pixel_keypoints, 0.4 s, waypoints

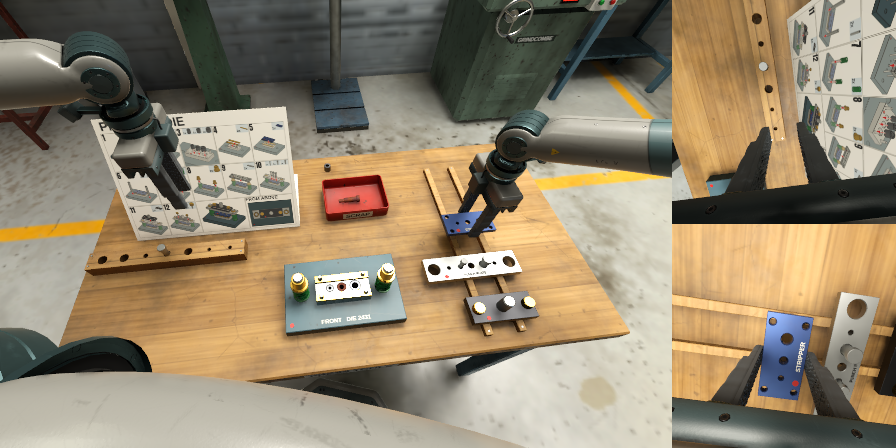R 326 -7 747, 0 56 83, 12 82 -56, 58. L -313 -60 619, 0 56 83, -12 -82 56, 36. Base. Head 12 56. Camera 689, 0 -56 -83

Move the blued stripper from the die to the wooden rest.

R649461558626488546634521557 L315387500348439500343471500 B500500500
